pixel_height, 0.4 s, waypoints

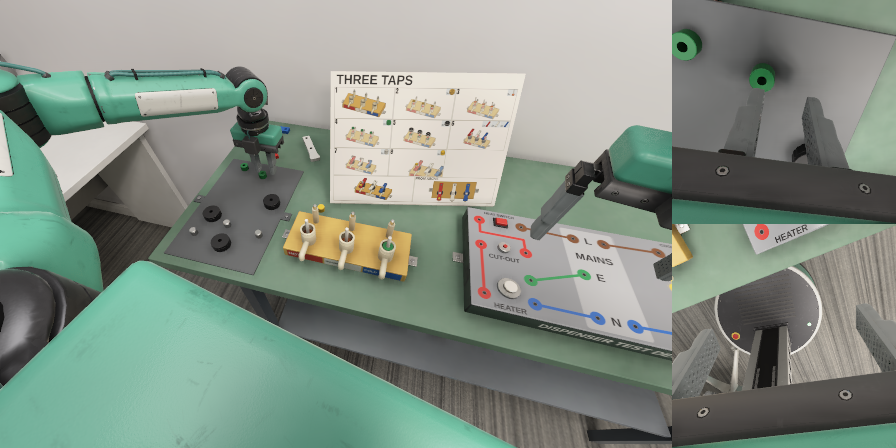R 286 254 166, 0 100 0, 90 0 -43, 110. L -187 498 574, 0 100 -1, 97 0 -26, 32. Base. Head 25 52. Camera 542, 0 79 61, 100 0 0

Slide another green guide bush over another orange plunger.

R601245288500500500500 L259165038501500500500 B500500500
